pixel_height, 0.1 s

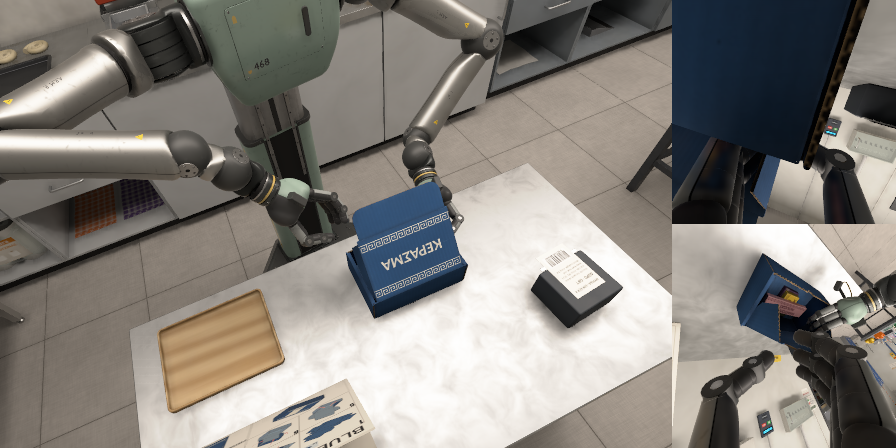R -80 640 474, 67 74 -4, 40 -31 86, 20, tips 0 -20 144, 23 20 147, 0 18 146, -23 21 146. L 169 765 518, 18 16 -97, 96 17 20, 0, tips 0 4 140, 23 -10 146, 0 -10 146, -23 -10 145. Base. Camera 867, -9 80 60, 99 11 0

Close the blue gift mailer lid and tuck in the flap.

R337222264489486496497t500502500i500498500m500499500r500497500 L445236099501501499501t500488494i500508496m500510496r500509497 B500500500
